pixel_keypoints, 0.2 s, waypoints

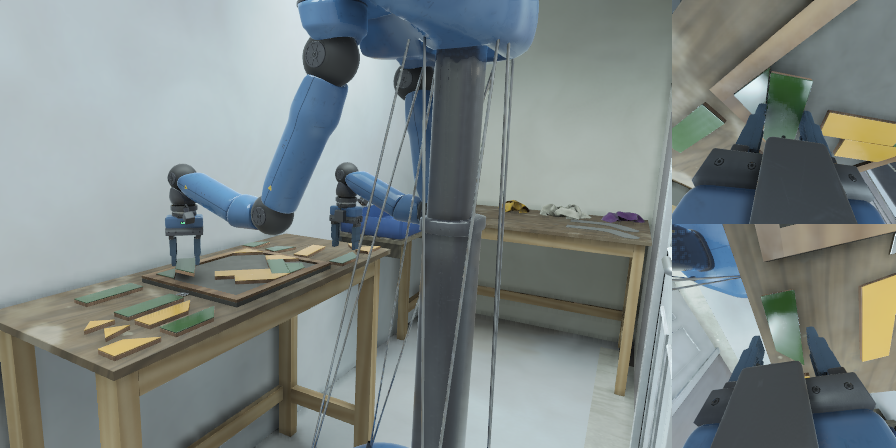R 30 64 1544, -2 98 18, -85 -11 51, 62. L -407 98 1307, -2 98 18, 97 -2 24, 49. Base. Camera 388, 2 -98 -18

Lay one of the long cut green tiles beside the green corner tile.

R509475500519533500497528500 L349489501361554500339555501 B500500500
